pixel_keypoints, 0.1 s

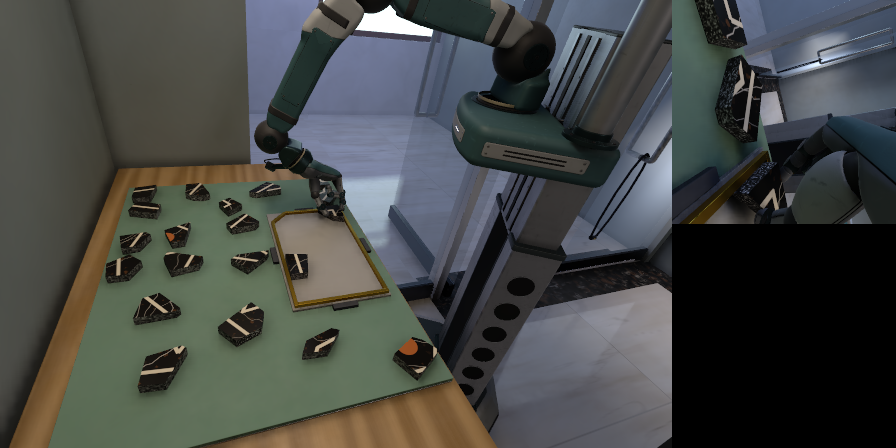R -6 -39 899, 26 94 20, 83 -33 46, 20, tips 15 23 124, 15 70 125, 6 45 63. Base. Camera 515, 11 -82 -56

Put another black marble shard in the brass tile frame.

R484407502493477505501473498t500503500i500497500m500500500 B500500500
